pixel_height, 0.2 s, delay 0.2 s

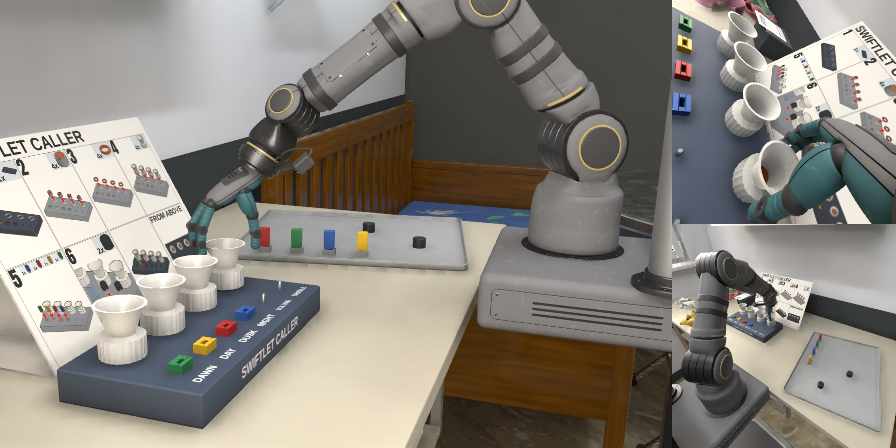R -153 291 1029, 1 100 2, -93 2 -37, 66, tips 13 0 105, 20 79 106, 5 78 105. Base. Camera 395, 0 24 97, 100 -1 0

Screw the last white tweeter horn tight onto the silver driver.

R226241108497393500499t500500500i500500500m500500500 B500500500
